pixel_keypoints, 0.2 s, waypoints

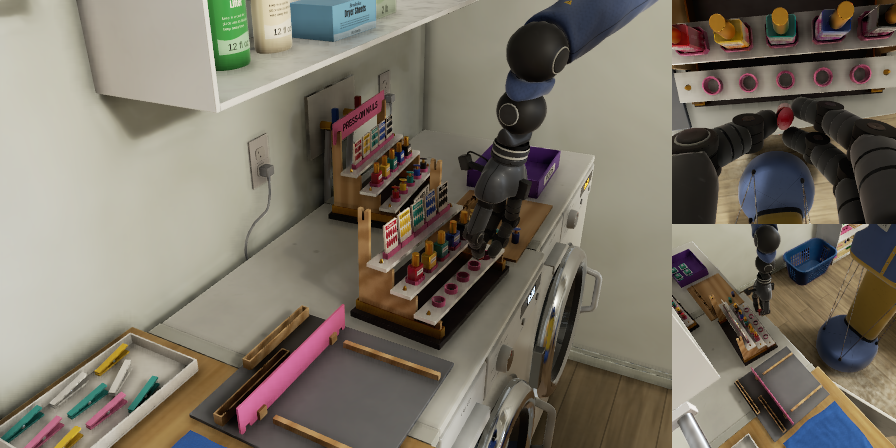R 269 39 1163, -10 84 54, 69 -33 64, 7, tips 0 -16 176, 15 16 179, -15 9 177. Camera 720, -4 -89 -46

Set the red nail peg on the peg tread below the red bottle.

R639474483621566481625558480t500503499i500496499
